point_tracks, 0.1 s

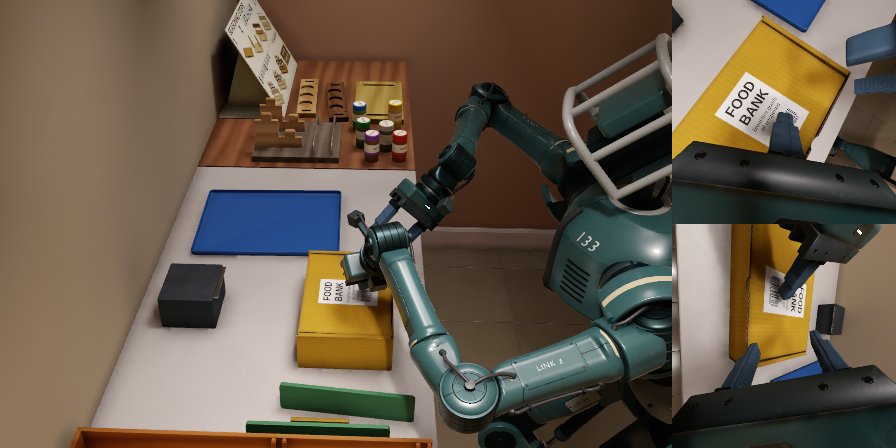R 99 32 1514, -67 73 14, -64 -46 -61, 70. L 54 114 1468, -16 40 90, 96 -16 24, 0. Base. Camera 1005, -1 -84 -55
0: (425.4, 194.9, 1.497)
1: (397.7, 249.1, 1.542)
2: (370.9, 228.9, 1.487)
10: (375.5, 259.4, 1.360)
11: (367.6, 280.8, 1.471)
12: (357.9, 282.6, 1.466)
base: (0.000, 0.000, 0.000)

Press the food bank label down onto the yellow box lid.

0: (425.4, 195.0, 1.497)
1: (397.7, 249.2, 1.542)
2: (370.8, 229.1, 1.487)
10: (378.7, 263.8, 1.366)
11: (370.8, 284.8, 1.476)
12: (361.0, 286.7, 1.472)
